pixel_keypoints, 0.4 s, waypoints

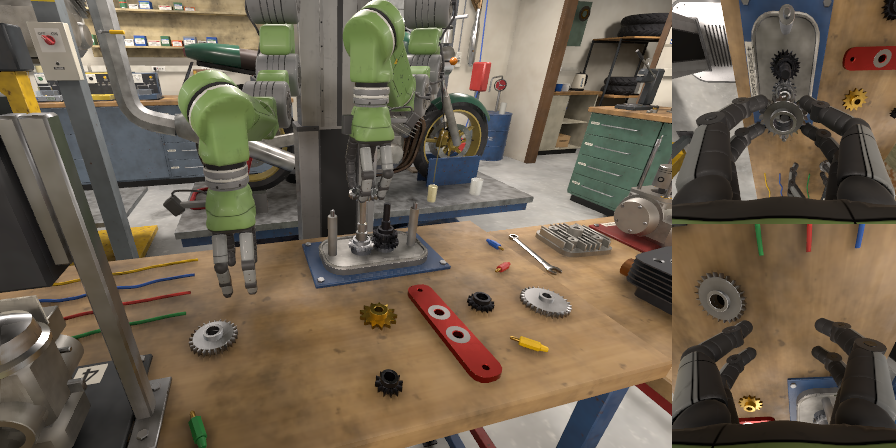R -155 78 544, 0 90 43, -21 -42 88, 69, tips 18 -42 146, 18 42 146, -18 42 146, -18 -43 146. L 58 -66 626, 0 90 43, 24 42 -88, 34, tips 19 24 146, 18 -26 146, -18 -31 146, -18 30 146. Base. Camera 363, 0 -90 -43

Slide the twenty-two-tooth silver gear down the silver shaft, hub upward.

R395468500403594496406548504t500500500i500500500m500500500r500500500 L531395539531491547525480525t500487496i500518494m500520495r500480495 B500500500
